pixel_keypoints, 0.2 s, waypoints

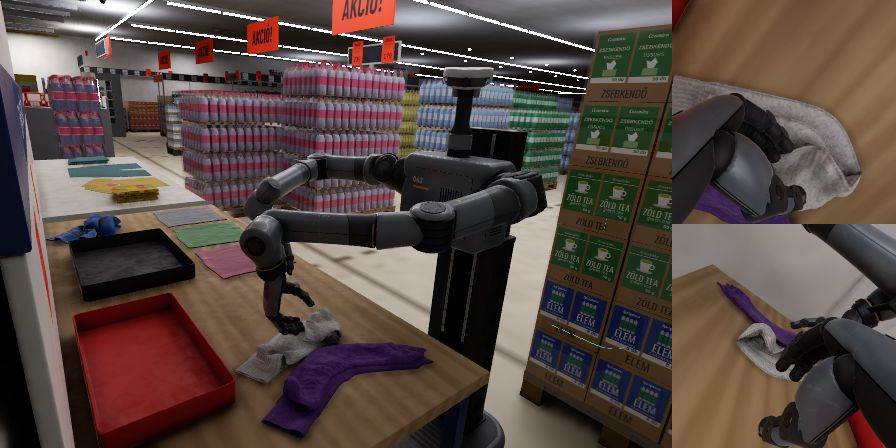R -150 128 1093, 12 99 -2, 45 -7 -89, 50, tips 17 13 123, 27 80 125, 6 80 125, -16 80 121. L -79 205 912, 72 48 50, 56 -83 0, 35, tips 16 -21 123, 26 -72 124, 6 -73 124, -15 -73 121. Base. Camera 537, 4 -96 -29

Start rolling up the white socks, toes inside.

R440503500442566503451567497t500500500i500500500m500500500r500500500 L425594501474612501458644500t500502500i500498500m500498500r500498500
